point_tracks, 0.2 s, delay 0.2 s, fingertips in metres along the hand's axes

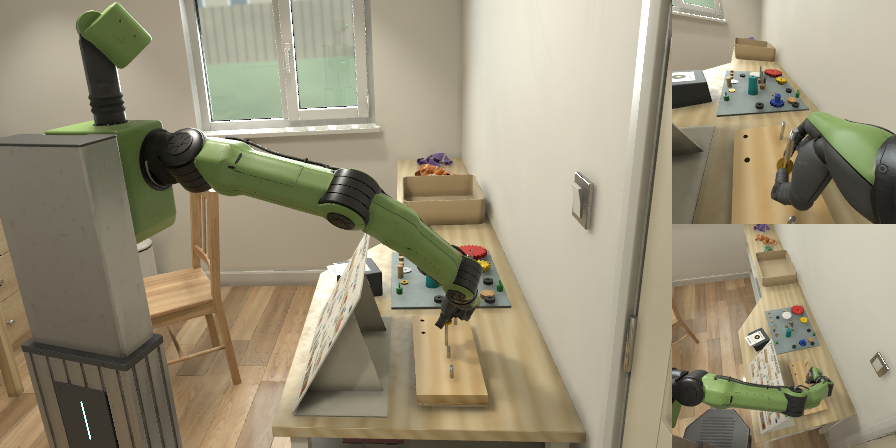R 250 225 1299, -26 80 53, 63 -28 72, 9, tips 17 30 107, 18 62 109, 6 45 63, -10 43 57. Base. Camera 737, -6 -94 -32
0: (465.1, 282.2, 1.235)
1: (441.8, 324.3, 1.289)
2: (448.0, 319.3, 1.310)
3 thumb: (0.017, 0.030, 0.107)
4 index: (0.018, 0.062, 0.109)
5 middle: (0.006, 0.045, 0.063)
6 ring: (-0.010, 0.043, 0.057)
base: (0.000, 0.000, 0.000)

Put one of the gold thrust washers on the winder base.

0: (464.6, 287.5, 1.237)
1: (442.7, 327.9, 1.296)
2: (447.5, 324.5, 1.310)
3 thumb: (0.017, 0.033, 0.105)
4 index: (0.019, 0.056, 0.106)
5 middle: (0.006, 0.045, 0.064)
